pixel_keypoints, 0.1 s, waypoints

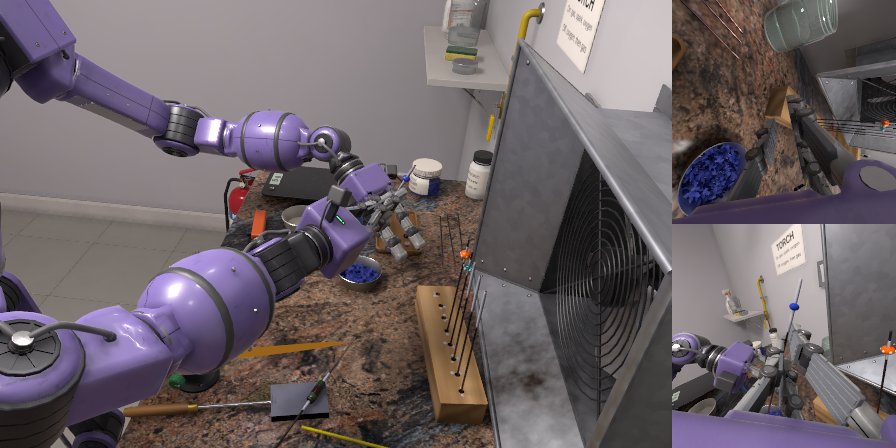R 81 -31 882, 66 -37 65, 66 70 -27, 2. L 125 45 1038, 55 82 -18, 43 -46 -78, 21. Camera 690, 4 -84 -54

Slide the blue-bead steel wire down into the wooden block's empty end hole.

R497523491548472481556483481 L529457499570526498559540499
